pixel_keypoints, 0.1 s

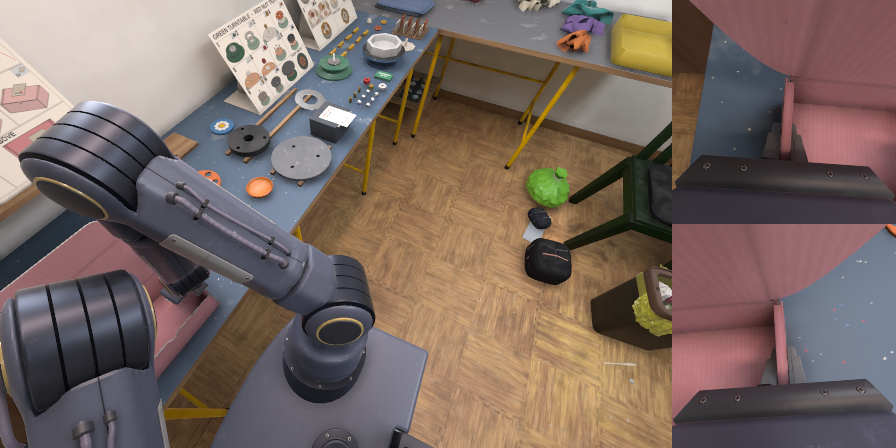R -381 151 743, -41 26 87, 52 -72 46, 10. L -496 308 640, -43 24 87, 52 -72 46, 9. Base. Head -66 57. Camera 730, 0 -55 -84

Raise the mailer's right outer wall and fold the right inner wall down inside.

R351579495345596489358574500 L262723495286690502267720488 B500500500
